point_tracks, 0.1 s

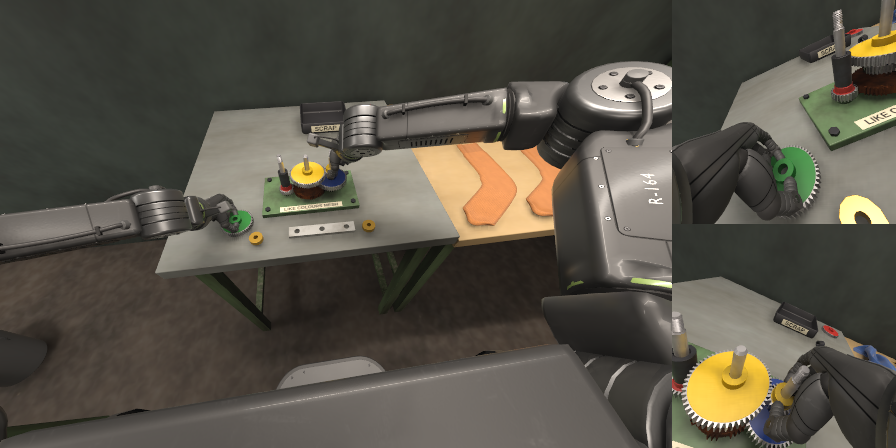R -14 -137 570, -29 56 78, 4 -80 59, 14, tips 15 20 90, 14 56 91, 5 37 58, -8 34 52, -18 33 47. L -243 -7 554, 28 50 82, 30 77 -57, 12, tips 15 -21 91, 14 -55 93, 6 -38 53, -9 -36 47, -18 -35 43. Base. Camera 452, 0 -60 -80
0: (344.8, 127.3, 0.477)
1: (329.0, 173.8, 0.560)
2: (329.7, 165.0, 0.580)
3: (0.015, 0.020, 0.090)
4: (0.014, 0.056, 0.091)
5: (0.005, 0.037, 0.058)
6: (-0.008, 0.034, 0.052)
7: (-0.018, 0.033, 0.047)
10: (198.7, 190.0, 0.455)
11: (236.9, 225.1, 0.544)
12: (236.2, 215.2, 0.563)
13: (0.015, -0.021, 0.091)
14: (0.014, -0.055, 0.093)
15: (0.006, -0.038, 0.053)
16: (-0.009, -0.036, 0.047)
17: (-0.018, -0.035, 0.043)
base: (0.000, 0.000, 0.000)

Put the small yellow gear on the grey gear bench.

0: (345.0, 127.8, 0.479)
1: (329.4, 172.2, 0.566)
2: (329.8, 167.0, 0.578)
3: (0.017, 0.042, 0.081)
4: (0.019, 0.035, 0.079)
5: (0.005, 0.037, 0.055)
6: (-0.008, 0.034, 0.050)
7: (-0.018, 0.033, 0.045)
10: (199.4, 190.3, 0.457)
11: (237.3, 225.8, 0.545)
12: (236.5, 214.9, 0.565)
13: (0.015, -0.019, 0.092)
14: (0.014, -0.057, 0.093)
15: (0.006, -0.037, 0.053)
16: (-0.008, -0.034, 0.047)
17: (-0.018, -0.034, 0.044)
